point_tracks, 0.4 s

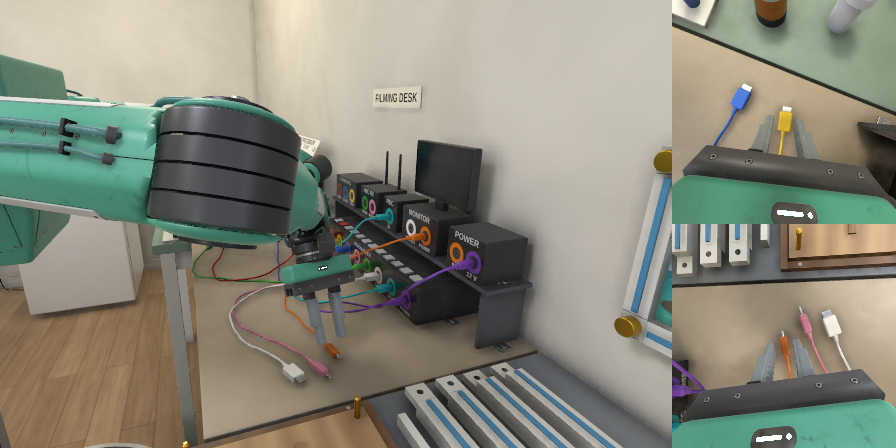R -9 179 649, 21 97 -9, -87 15 -47, 27. L -103 12 1195, -23 76 61, 85 -15 50, 31. Camera 400, 1 -96 -29
0: (314.1, 260.3, 0.660)
1: (341.6, 327.7, 0.660)
2: (316.8, 335.6, 0.638)
10: (308.7, 195.3, 1.122)
11: (308.6, 225.8, 1.208)
12: (293.7, 228.3, 1.182)

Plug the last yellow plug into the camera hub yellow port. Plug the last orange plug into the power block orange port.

0: (314.7, 265.1, 0.663)
1: (341.5, 332.2, 0.665)
2: (316.9, 340.1, 0.643)
10: (308.9, 198.7, 1.125)
11: (308.8, 228.6, 1.211)
12: (294.0, 231.4, 1.185)
